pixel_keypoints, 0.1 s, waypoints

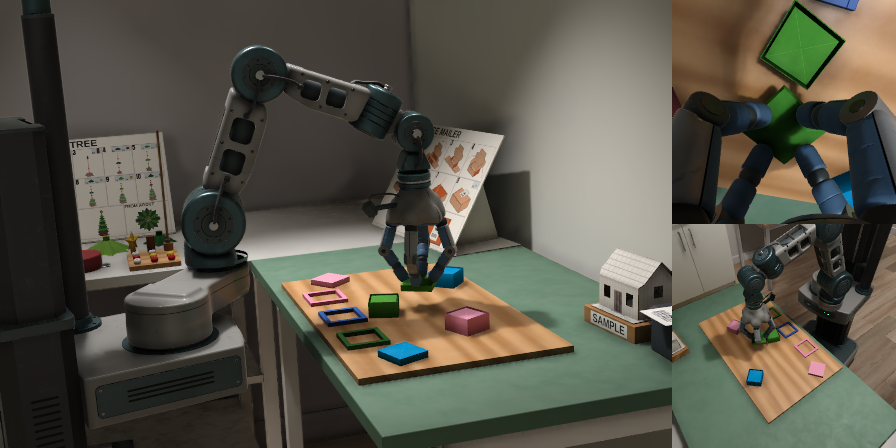R 152 89 1700, 6 97 22, 28 -23 93, 37, tips 0 -28 157, 28 0 157, 0 28 157, -28 0 157. Base. Camera 535, -6 -98 -21

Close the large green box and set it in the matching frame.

R557473493558573497563564489t500504499i495500498m500495498r505500498 B500500500
